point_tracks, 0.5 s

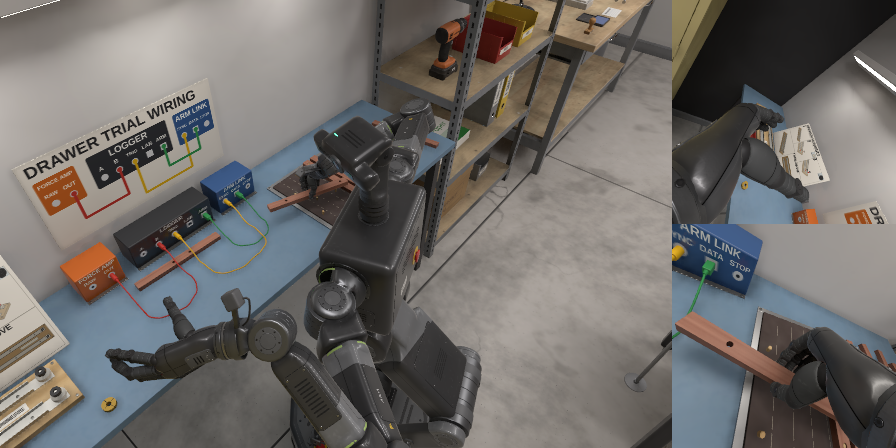R -95 -111 1667, -9 72 68, -51 -63 59, 22, tips 15 27 124, 21 63 126, 4 63 125, -12 63 122, -28 59 109. L -318 172 793, -81 -31 50, 56 -65 51, 96, tips 15 12 123, 21 -106 124, 4 -106 125, -13 -107 122, -28 -104 102. Base. Camera 1994, 0 -70 -71
0: (309.4, 162.9, 1.585)
1: (310.3, 194.5, 1.654)
2: (304.6, 187.4, 1.679)
3: (0.015, 0.027, 0.124)
4: (0.021, 0.063, 0.126)
5: (0.004, 0.063, 0.125)
6: (-0.012, 0.063, 0.122)
7: (-0.028, 0.059, 0.109)
10: (189.9, 360.3, 0.733)
11: (167.7, 301.8, 0.822)
12: (113.7, 355.6, 0.763)
13: (0.015, 0.012, 0.123)
14: (0.021, -0.106, 0.124)
15: (0.004, -0.106, 0.125)
16: (-0.013, -0.107, 0.122)
17: (-0.028, -0.104, 0.102)
base: (0.000, 0.000, 0.000)

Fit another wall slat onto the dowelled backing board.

0: (313.1, 160.5, 1.593)
1: (311.2, 190.2, 1.669)
2: (310.4, 185.0, 1.688)
3: (0.015, 0.050, 0.117)
4: (0.020, 0.048, 0.121)
5: (0.005, 0.059, 0.124)
6: (-0.012, 0.059, 0.120)
10: (189.8, 360.5, 0.733)
11: (167.6, 301.9, 0.822)
12: (113.6, 355.8, 0.763)
